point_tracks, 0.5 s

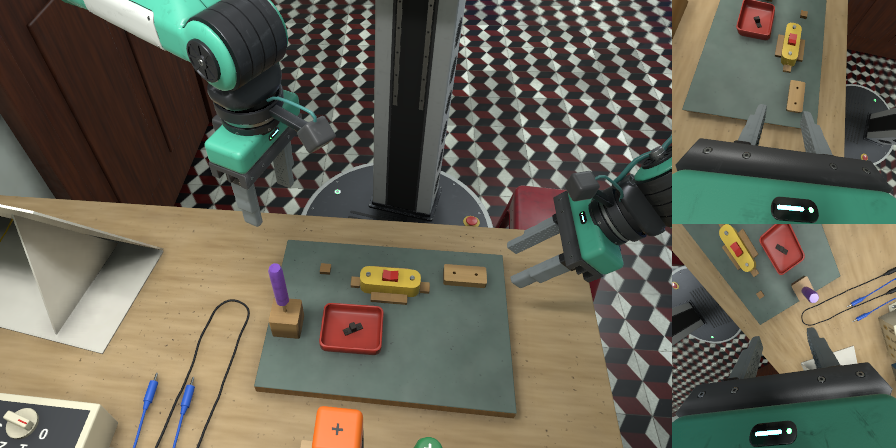R -81 -34 650, 4 64 77, -48 69 -54, 60. L 248 51 726, -63 44 64, 12 -76 64, 46. Camera 700, -4 -64 -77
0: (251.6, 116.1, 0.558)
1: (285.5, 173.5, 0.672)
2: (249.1, 217.2, 0.629)
10: (604.0, 221.2, 0.648)
11: (517.2, 241.4, 0.747)
12: (522.1, 281.3, 0.705)

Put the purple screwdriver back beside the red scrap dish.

done
